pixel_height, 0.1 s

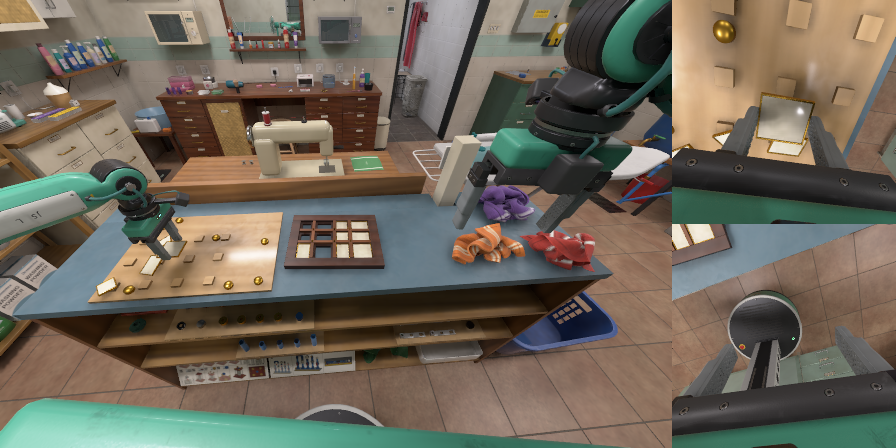R 239 216 234, 0 100 0, 100 0 -6, 110. L -444 459 396, -1 100 0, 6 0 -100, 56. Base. Camera 531, 0 69 72, 100 0 0

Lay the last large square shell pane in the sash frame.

R503220315 L192244074500501499496 B500500500
